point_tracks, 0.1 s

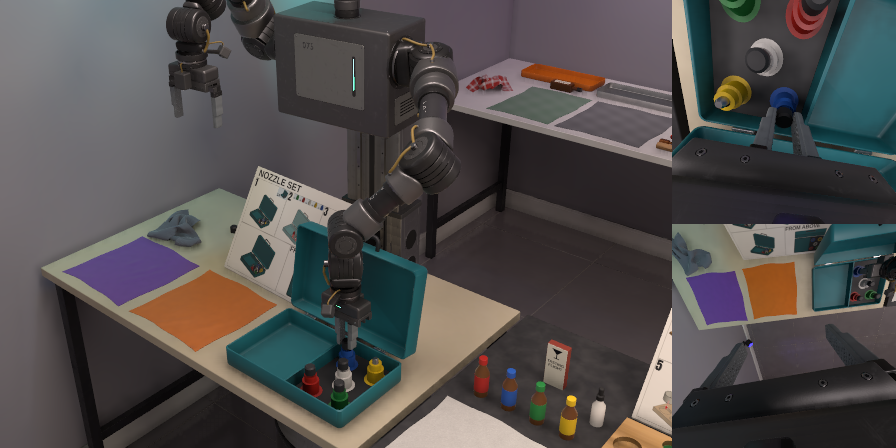R -312 -242 1906, 2 88 47, 81 26 -52, 110. L 24 268 1938, 2 88 47, -75 -30 59, 22. Base. Camera 1230, -2 -88 -47
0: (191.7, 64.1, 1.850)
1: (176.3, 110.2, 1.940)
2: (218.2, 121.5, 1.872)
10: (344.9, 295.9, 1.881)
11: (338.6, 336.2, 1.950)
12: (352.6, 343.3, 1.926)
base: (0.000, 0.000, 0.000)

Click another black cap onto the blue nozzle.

0: (191.7, 64.2, 1.850)
1: (176.3, 110.3, 1.940)
2: (218.2, 121.6, 1.872)
10: (345.0, 297.5, 1.883)
11: (342.2, 339.6, 1.946)
12: (349.0, 343.0, 1.934)
